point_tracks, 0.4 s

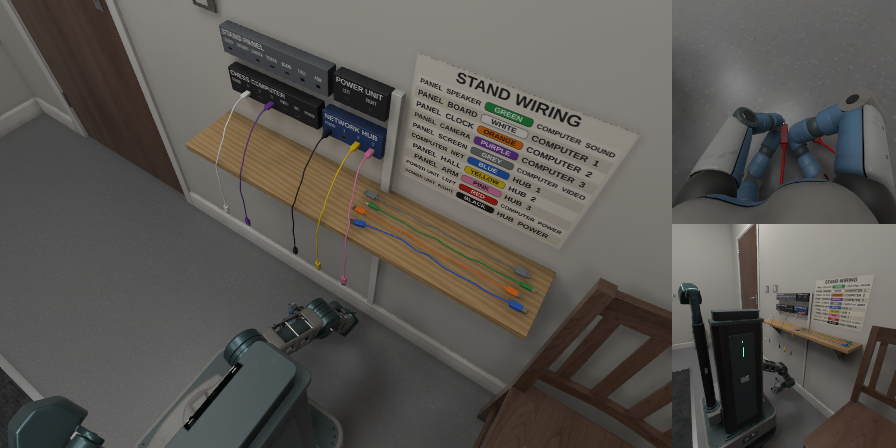R -190 400 1793, -73 28 62, 60 -16 79, 14, tips 0 -14 157, 21 0 124, 0 19 156, -18 0 156. Base. Camera 1693, 0 -61 -80
0: (308.6, 318.3, 1.719)
1: (284.7, 324.3, 1.780)
2: (290.5, 321.4, 1.807)
3: (0.000, -0.014, 0.157)
4: (0.021, 0.000, 0.124)
5: (0.000, 0.019, 0.156)
6: (-0.018, 0.000, 0.156)
base: (0.000, 0.000, 0.000)

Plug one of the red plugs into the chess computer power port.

0: (308.4, 317.6, 1.715)
1: (285.7, 323.1, 1.781)
2: (289.1, 321.4, 1.797)
3: (0.000, -0.015, 0.157)
4: (0.021, 0.000, 0.125)
5: (-0.001, 0.015, 0.155)
6: (-0.011, 0.001, 0.153)
